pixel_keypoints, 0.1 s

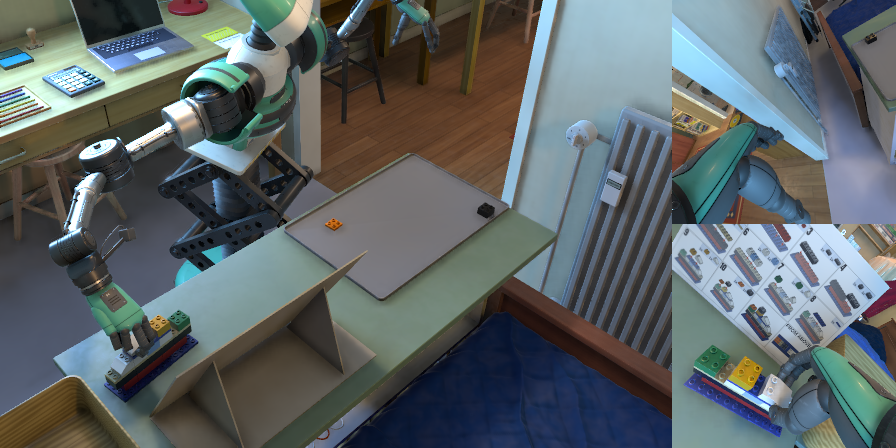R -385 227 1319, -2 77 64, 78 41 -47, 31, tips 15 21 124, 24 68 125, 6 67 125, -10 40 66, -22 39 59. L 234 -538 2066, -1 77 64, -92 -25 29, 96, tips 15 12 123, 21 -106 124, 4 -106 125, -13 -107 122, -28 -104 102. Base. Camera 1115, 1 -77 -64

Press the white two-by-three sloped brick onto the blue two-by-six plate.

R289610500290664501310685499t500499500i500497500m500503500r500500499l501501499 L580174500 B500500500
